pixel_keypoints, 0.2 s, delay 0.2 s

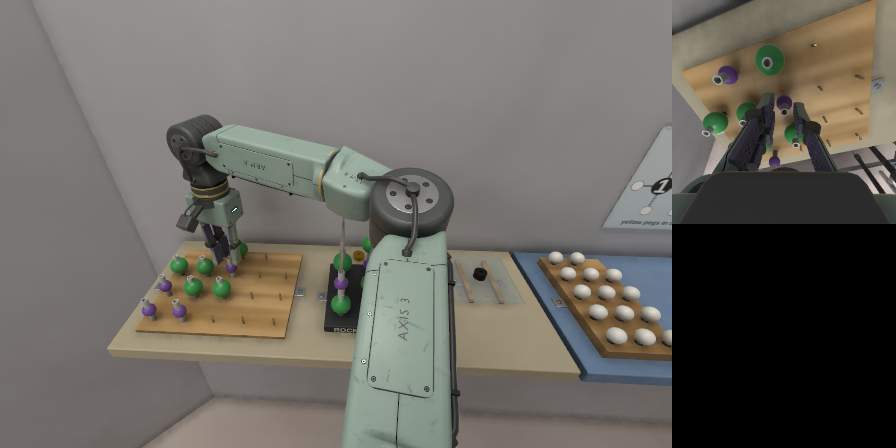R -225 63 650, 0 81 58, 94 20 -29, 24. Camera 501, 0 -81 -58

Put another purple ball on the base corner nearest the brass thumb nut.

R379473503387543499398548506
